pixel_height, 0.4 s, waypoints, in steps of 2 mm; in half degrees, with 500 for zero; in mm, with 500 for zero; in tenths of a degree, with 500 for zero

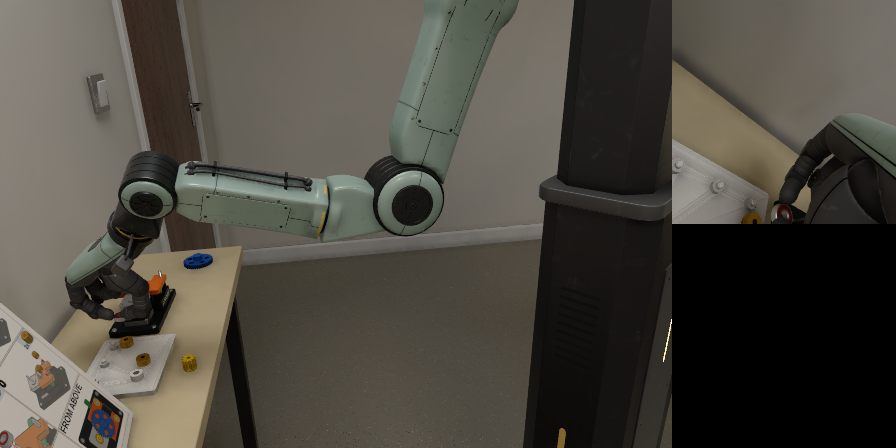R -367 410 700, 5 97 24, -98 0 18, 7, tips 22 36 129, 25 71 131, 8 54 76, -13 51 67. Base. Camera 1313, -2 36 93, 100 6 0

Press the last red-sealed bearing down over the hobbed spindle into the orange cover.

R130275466501471500493t502514494i502487493m500500500r500499500 B500500500
